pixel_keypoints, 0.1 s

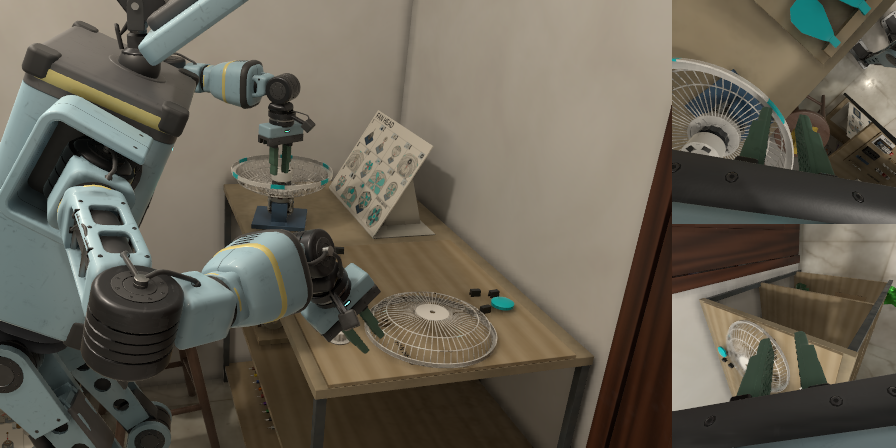R 53 182 1113, 47 66 58, -72 67 -19, 23. L -146 -142 1794, -7 92 38, -73 20 -65, 26. Base. Camera 754, 7 -93 -37

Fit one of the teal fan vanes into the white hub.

R496600500 L444363482437435480447429484 B500500500
